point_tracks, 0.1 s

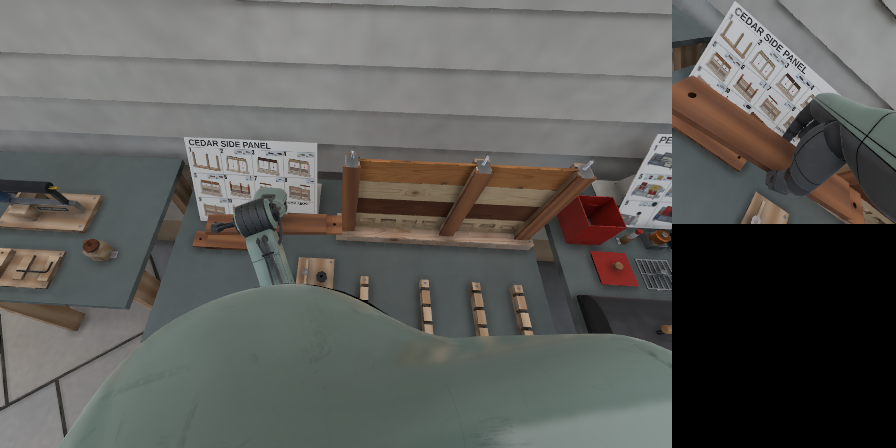R -181 -5 901, -1 49 87, -1 -87 49, 34, tips 20 19 148, 19 90 150, 8 54 75, -13 52 68. Base. Head -24 60. Camera 1688, 0 -50 -87
0: (261.7, 196.9, 0.797)
1: (268.9, 229.7, 0.888)
2: (270.6, 212.7, 0.914)
3: (0.020, 0.019, 0.148)
4: (0.019, 0.090, 0.150)
5: (0.008, 0.054, 0.075)
6: (-0.013, 0.052, 0.068)
base: (0.000, 0.000, 0.000)
head: (-0.414, 1.045)

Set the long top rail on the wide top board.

0: (275.8, 185.4, 0.769)
1: (282.1, 218.0, 0.864)
2: (283.1, 205.7, 0.883)
3: (0.021, 0.036, 0.146)
4: (0.022, 0.072, 0.147)
5: (0.008, 0.054, 0.076)
6: (-0.013, 0.051, 0.068)
